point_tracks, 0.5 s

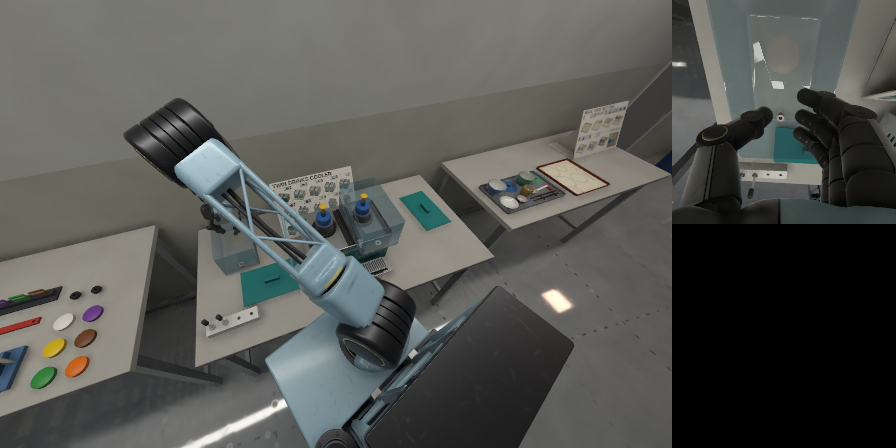R -483 19 1028, -1 63 78, 93 -29 24, 29, tips 0 -27 176, 30 25 178, 0 26 178, -30 25 178. Base. Camera 993, 0 -63 -78
0: (216.8, 209.4, 0.934)
1: (221.7, 229.0, 1.022)
2: (233.1, 225.7, 1.033)
3: (0.000, -0.027, 0.176)
4: (0.030, 0.025, 0.178)
5: (0.000, 0.026, 0.178)
6: (-0.030, 0.025, 0.178)
base: (0.000, 0.000, 0.000)

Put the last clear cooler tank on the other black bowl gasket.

0: (224.2, 223.0, 1.001)
1: (228.2, 240.3, 1.089)
2: (238.9, 237.1, 1.101)
3: (0.000, -0.028, 0.176)
5: (0.000, 0.025, 0.178)
